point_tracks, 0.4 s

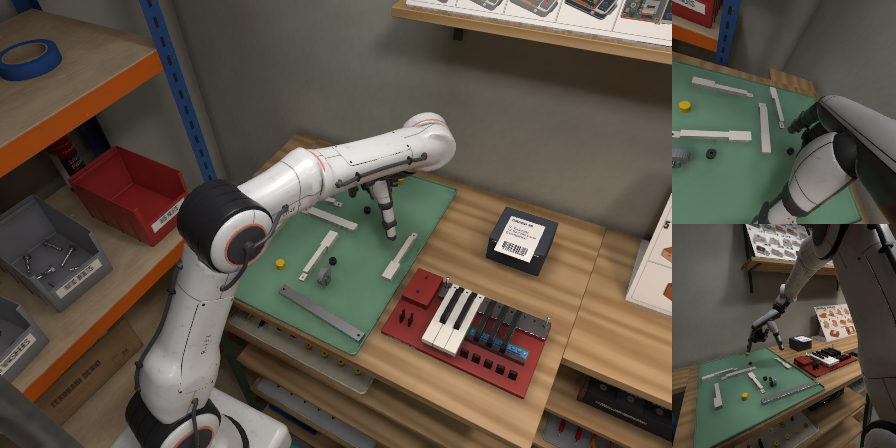R 79 -29 1155, 1 73 68, -50 -59 64, 99, tips 21 -15 175, 21 148 176, 9 62 105, -14 57 94, -30 55 85. Base. Camera 1801, -9 -69 -71
0: (372.1, 167.7, 1.073)
1: (384.3, 225.7, 1.117)
2: (356.1, 195.6, 1.193)
3: (0.021, -0.015, 0.175)
4: (0.021, 0.148, 0.176)
5: (0.009, 0.062, 0.105)
6: (-0.014, 0.057, 0.094)
7: (-0.030, 0.055, 0.085)
base: (0.000, 0.000, 0.000)

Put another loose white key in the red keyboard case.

0: (337.2, 148.4, 1.128)
1: (359.1, 200.0, 1.180)
2: (322.3, 179.9, 1.242)
